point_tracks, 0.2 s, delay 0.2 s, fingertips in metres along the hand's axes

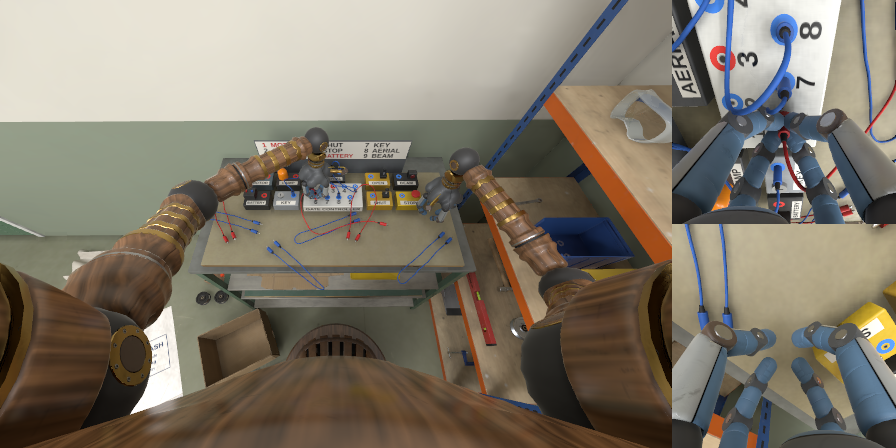R 388 -50 973, 0 50 87, -1 -87 50, 33, tips 0 -26 178, 26 0 179, 0 27 179, -26 0 178. L -87 -131 1034, -8 52 85, 70 63 -32, 6, tips 0 13 179, 13 1 179, 1 -13 180, -13 0 180. Base. Head 0 60. Camera 919, 0 -50 -87
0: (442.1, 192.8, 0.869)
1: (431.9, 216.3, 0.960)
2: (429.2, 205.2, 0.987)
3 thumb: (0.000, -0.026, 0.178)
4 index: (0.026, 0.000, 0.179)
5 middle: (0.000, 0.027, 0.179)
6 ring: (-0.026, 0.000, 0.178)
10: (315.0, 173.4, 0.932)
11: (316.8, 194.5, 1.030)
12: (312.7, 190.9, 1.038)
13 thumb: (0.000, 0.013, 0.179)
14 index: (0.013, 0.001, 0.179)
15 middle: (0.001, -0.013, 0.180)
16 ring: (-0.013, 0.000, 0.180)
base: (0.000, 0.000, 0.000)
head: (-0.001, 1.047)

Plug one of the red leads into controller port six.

0: (442.2, 192.7, 0.869)
1: (432.0, 216.3, 0.960)
2: (429.2, 205.2, 0.987)
10: (315.4, 176.3, 0.946)
11: (316.6, 196.4, 1.045)
12: (313.5, 193.7, 1.051)
13 thumb: (0.000, -0.019, 0.155)
14 index: (-0.031, 0.000, 0.141)
15 middle: (0.000, 0.033, 0.140)
16 ring: (0.033, 0.000, 0.140)
head: (0.001, 1.048)
